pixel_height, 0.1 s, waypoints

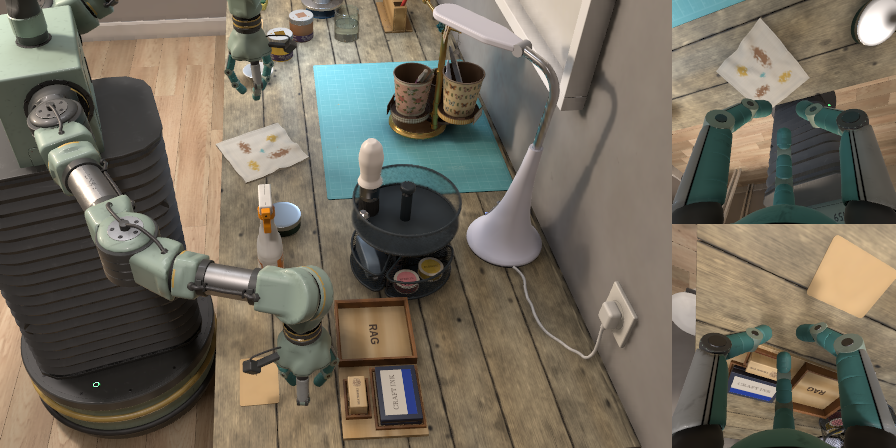R -49 994 644, 0 100 0, 3 0 100, 31, tips 0 -23 146, 21 12 147, -20 12 147. L -183 838 1314, 0 100 0, 34 0 -94, 31, tips 0 24 146, 21 -12 147, -21 -12 147. Base. Camera 1065, 0 69 72, 100 0 0

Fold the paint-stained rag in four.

R305384071500501500499t500500500i500500500m499500500 L252088226500500500501t500500500i500500500m500500500 B491554464
